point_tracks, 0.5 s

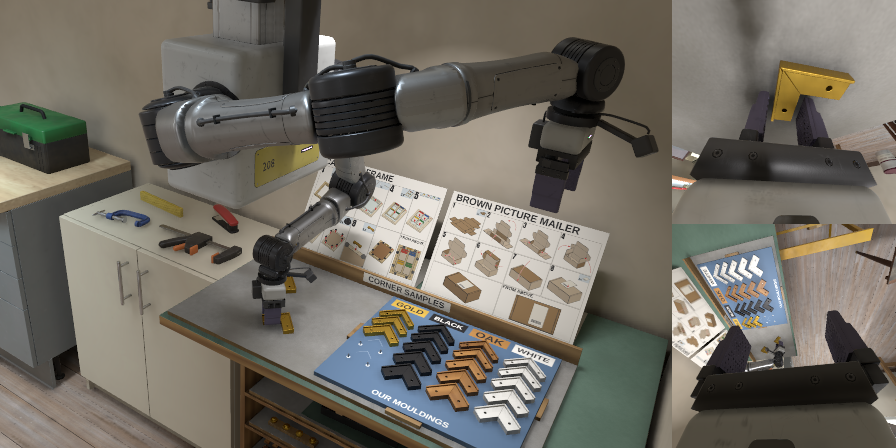R 316 -49 881, -7 90 43, -53 33 -78, 94. L -161 225 1522, -7 90 43, 23 43 -87, 36. Base. Camera 902, 7 -90 -43
0: (573.9, 107.5, 0.829)
1: (563.7, 178.4, 0.925)
2: (543.7, 201.3, 0.836)
10: (271.5, 271.5, 1.471)
11: (271.7, 319.8, 1.498)
12: (268.7, 307.1, 1.547)
base: (0.000, 0.000, 0.000)

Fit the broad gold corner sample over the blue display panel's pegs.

0: (573.9, 107.5, 0.829)
1: (563.7, 178.5, 0.925)
2: (543.7, 201.4, 0.836)
10: (271.3, 274.0, 1.473)
11: (270.7, 317.8, 1.516)
12: (269.6, 313.2, 1.534)
